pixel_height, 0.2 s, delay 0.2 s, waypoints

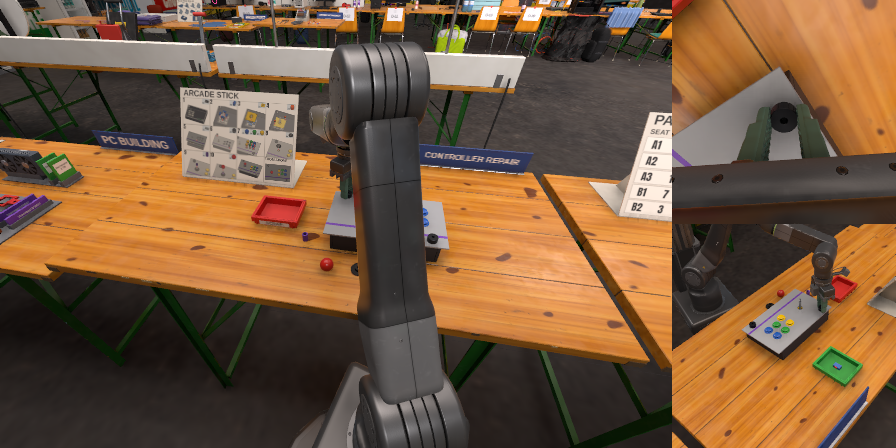R 35 493 691, 0 100 0, 61 0 79, 23. Base. Camera 569, 0 67 74, 100 0 0

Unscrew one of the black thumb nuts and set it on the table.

R347191076500403500491 B500500500
